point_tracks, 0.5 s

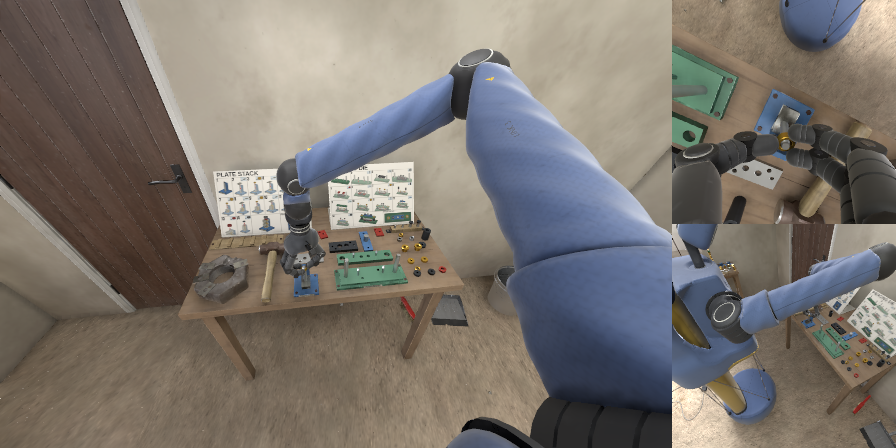R -110 158 784, -2 79 61, -87 29 -40, 9, tips 0 -18 158, 15 14 160, -15 14 159. Base. Head -14 38. Camera 1502, 0 -78 -62
0: (300.9, 242.9, 0.710)
1: (307.3, 266.7, 0.789)
2: (299.7, 269.8, 0.778)
3: (0.000, -0.018, 0.158)
4: (0.015, 0.014, 0.160)
5: (-0.015, 0.014, 0.159)
base: (0.000, 0.000, 0.000)
head: (-0.243, 0.663)

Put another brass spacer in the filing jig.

0: (302.5, 254.1, 0.742)
1: (307.4, 276.3, 0.819)
2: (302.4, 278.5, 0.811)
3: (0.000, -0.014, 0.156)
4: (0.015, 0.010, 0.158)
5: (-0.015, 0.011, 0.159)
